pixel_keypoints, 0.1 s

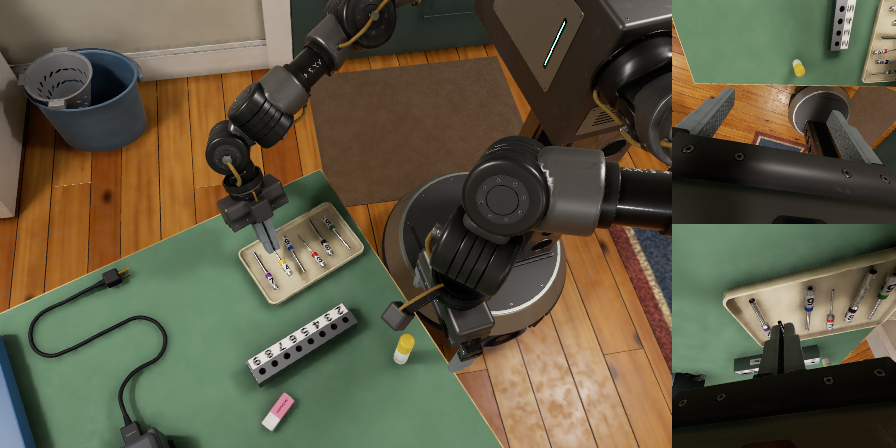R -120 38 1095, 27 79 55, 82 -49 29, 3. L 134 126 774, -2 48 88, -30 -84 45, 110. Camera 1031, 3 -48 -88

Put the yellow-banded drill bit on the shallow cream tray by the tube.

R413453507431536507439528506 L620589500
